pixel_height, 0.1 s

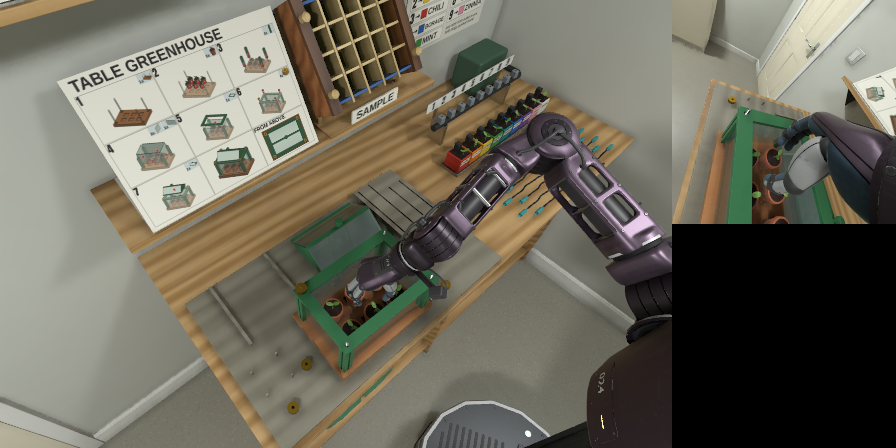R 83 723 366, 1 100 0, -100 1 -8, 41, tips 13 12 104, 20 66 105, 6 66 105, -8 34 55, -18 33 50. Base. Camera 926, 1 80 60, 100 -2 0

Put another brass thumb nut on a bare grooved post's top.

R352316202500498500501t500500500i500500500m500500500r500500500l500500500 B500500500
